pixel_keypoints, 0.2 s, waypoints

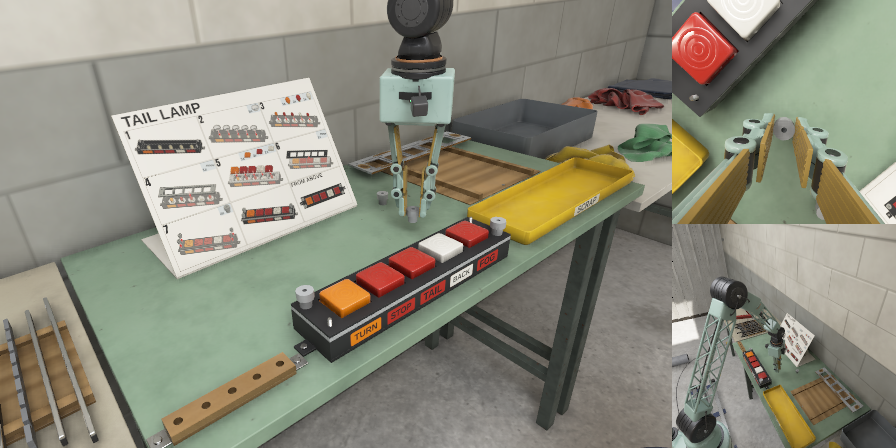R 148 -42 876, 5 88 47, -97 -8 24, 25. Base. Camera 444, -5 -88 -46

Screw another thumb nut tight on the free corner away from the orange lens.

R588348473596442477575442472 B500500500
